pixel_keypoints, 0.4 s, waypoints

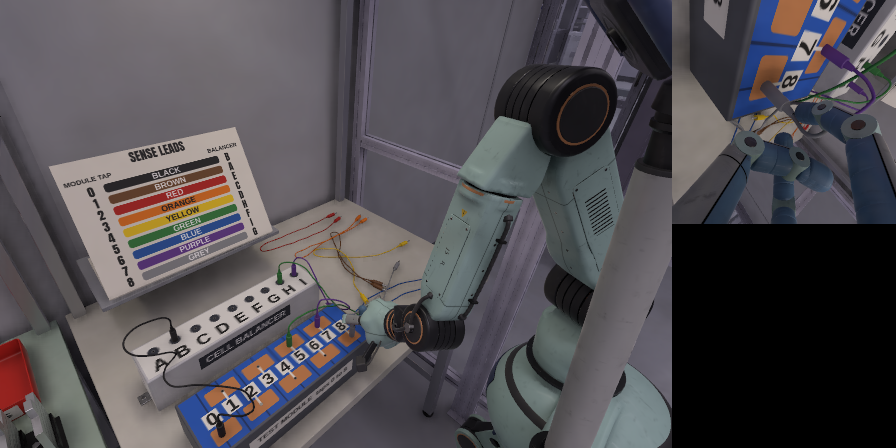R 50 215 794, -40 21 89, -33 -94 7, 29, tips 0 29 102, 17 10 147, -17 9 146. Base. Camera 742, 3 -84 -54

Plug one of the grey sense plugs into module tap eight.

R559617560542625563530605557t500500500i499500500m500500500 B500500500
